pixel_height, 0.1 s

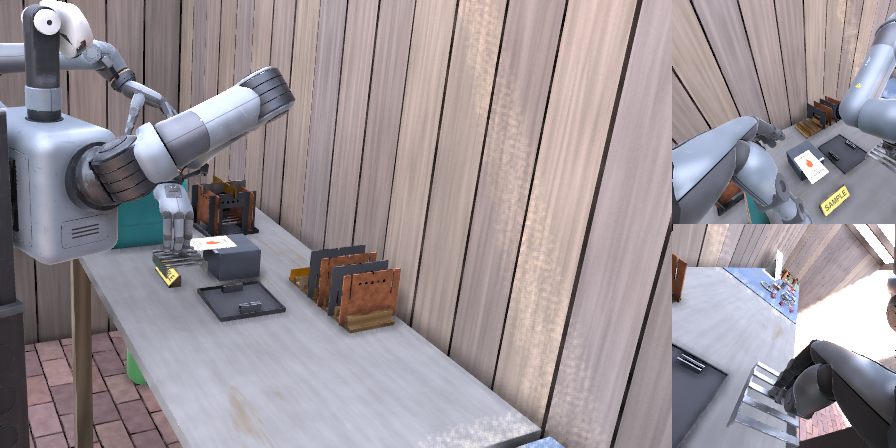R -279 594 1456, 3 99 -11, 38 -11 -92, 0, tips 16 41 122, 24 54 125, 6 58 124, -13 50 121. L -413 420 1758, 18 89 -43, -95 4 -31, 96, tips 17 13 122, 29 -106 123, 6 -107 125, -18 -107 121. Camera 751, 3 33 94, 100 -10 0

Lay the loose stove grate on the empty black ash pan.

R186241166500482500500t508533481i498476488m500488494r499501500 L152131331
